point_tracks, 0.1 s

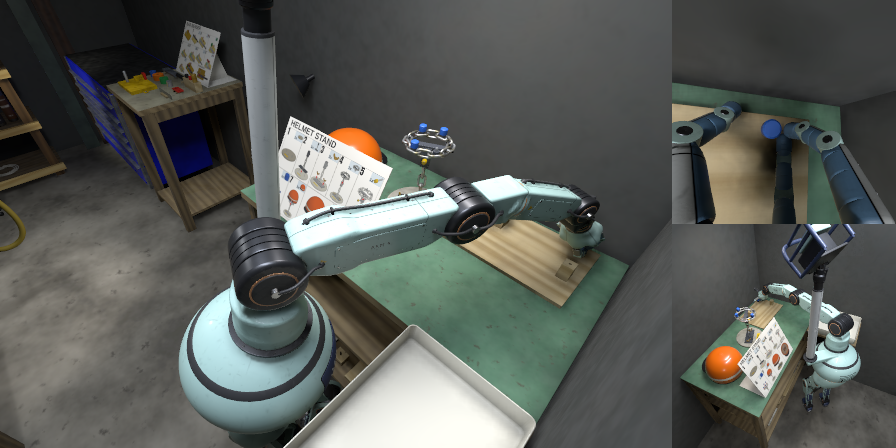R 703 64 987, 59 43 68, 37 61 -70, 36, tips 0 -61 146, 7 4 147, -8 4 147. Base. Camera 738, -1 -75 -66
0: (578.7, 227.7, 0.905)
1: (574.8, 239.2, 1.007)
2: (592.0, 252.3, 0.967)
3: (0.000, -0.061, 0.146)
4: (0.007, 0.004, 0.147)
5: (-0.008, 0.004, 0.147)
base: (0.000, 0.000, 0.000)

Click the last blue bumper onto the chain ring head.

0: (578.3, 227.7, 0.906)
1: (574.5, 239.3, 1.008)
2: (591.5, 252.2, 0.969)
4: (0.006, 0.004, 0.146)
5: (-0.007, 0.004, 0.146)
